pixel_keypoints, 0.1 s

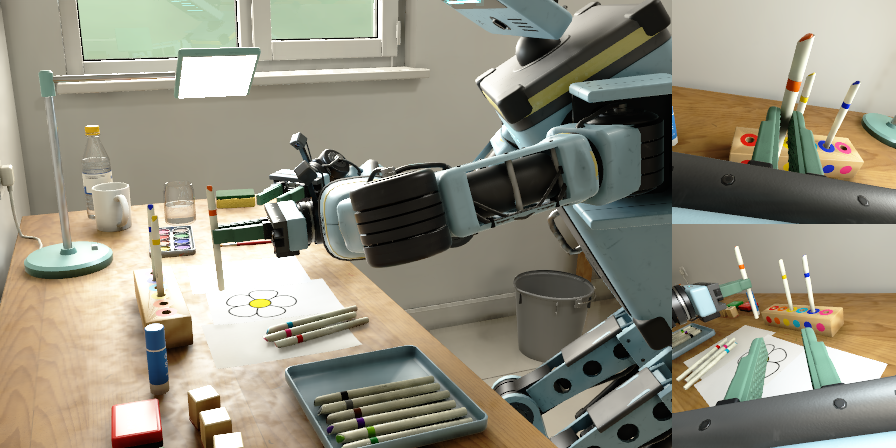R -118 -45 1290, -49 32 -81, -87 -13 48, 34. L -170 15 1030, -97 13 -18, -21 -27 94, 10. Base. Camera 461, -1 -96 -29

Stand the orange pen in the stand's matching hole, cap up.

R469437500 L462503500382510495383515504 B500500500
